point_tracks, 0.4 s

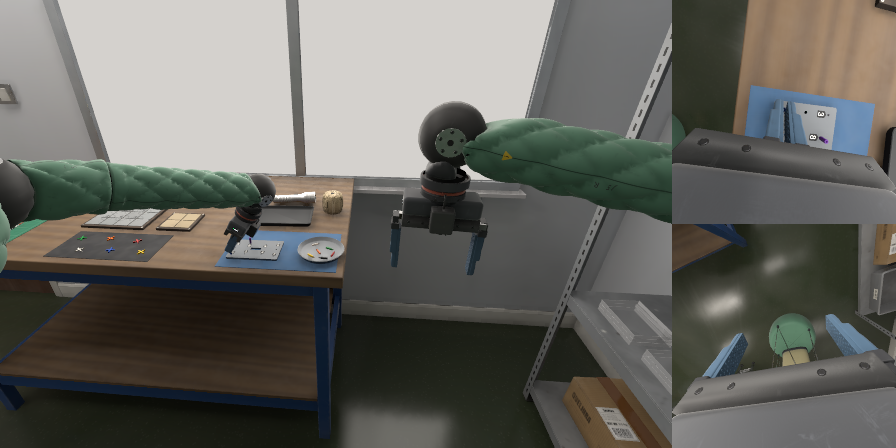R 158 63 561, 0 88 47, 98 9 -17, 110. L -303 66 972, -50 73 48, 15 -47 87, 4. Camera 551, 0 -88 -47
0: (441.3, 194.1, 0.504)
1: (391.1, 257.0, 0.571)
2: (472.1, 265.3, 0.550)
10: (244.9, 215.1, 0.915)
11: (231.3, 243.8, 0.983)
12: (227.7, 248.2, 0.962)

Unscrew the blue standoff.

0: (441.1, 194.1, 0.504)
1: (390.9, 257.0, 0.571)
2: (471.9, 265.3, 0.550)
10: (244.9, 207.0, 0.960)
11: (228.8, 244.0, 0.982)
12: (231.8, 246.9, 0.968)
